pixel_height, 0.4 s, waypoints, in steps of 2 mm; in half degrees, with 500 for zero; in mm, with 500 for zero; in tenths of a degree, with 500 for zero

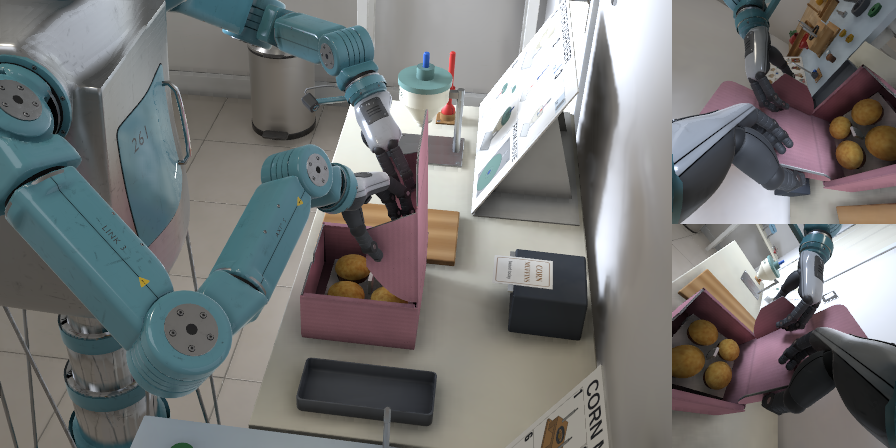R 73 775 1051, 41 91 -2, 50 -21 84, 52, tips 15 12 124, 21 79 126, 4 80 125. L 97 775 1186, 39 91 -13, -19 21 96, 37, tips 13 -11 124, 21 -62 126, 4 -63 126. Base. Camera 1785, 0 58 81, 100 0 0

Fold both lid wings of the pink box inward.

R385233504500492501495t502505500i500500500m500500500 L395185504500508500463t505455488i499521491m500509495
